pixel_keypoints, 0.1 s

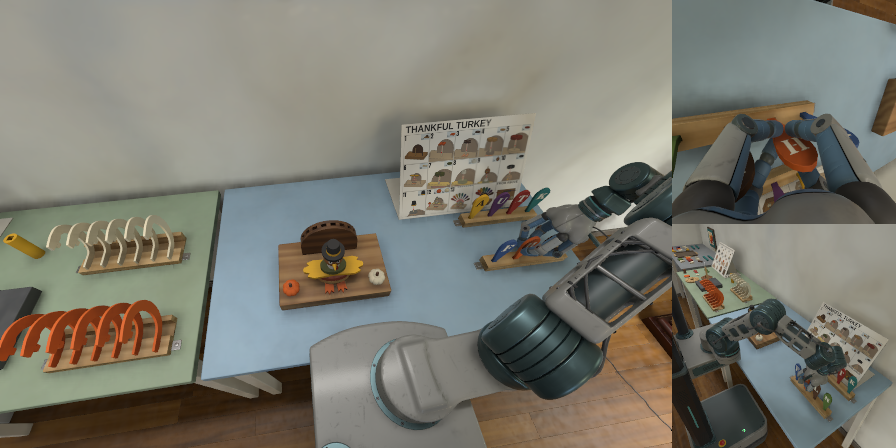R 533 65 764, -42 58 70, -74 -67 11, 11, tips 0 -15 157, 15 0 157, 0 15 157, -16 0 157. Base. Head -7 54. Camera 742, 0 -59 -81

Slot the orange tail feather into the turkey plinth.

R733495496692536497686529496t500509495i486500492m500486492r514500492 B500500500
